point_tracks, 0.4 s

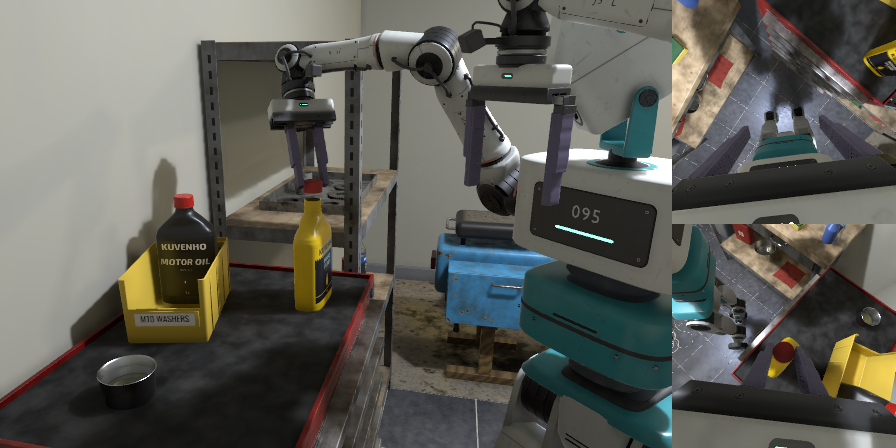R -47 -85 1029, 16 97 -18, -94 9 -32, 39. L 247 -54 743, 0 96 29, -53 -24 81, 128. Camera 473, 0 -96 -29
0: (302.3, 123.3, 1.051)
1: (325.3, 178.9, 1.039)
2: (296.9, 180.9, 1.020)
10: (516.0, 98.9, 0.709)
11: (469.2, 176.2, 0.803)
12: (552.5, 195.4, 0.683)

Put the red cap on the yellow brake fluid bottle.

0: (302.4, 133.1, 1.057)
1: (316.1, 189.3, 1.038)
2: (306.4, 190.1, 1.032)
10: (515.9, 98.9, 0.709)
11: (469.1, 176.2, 0.803)
12: (552.4, 195.5, 0.683)
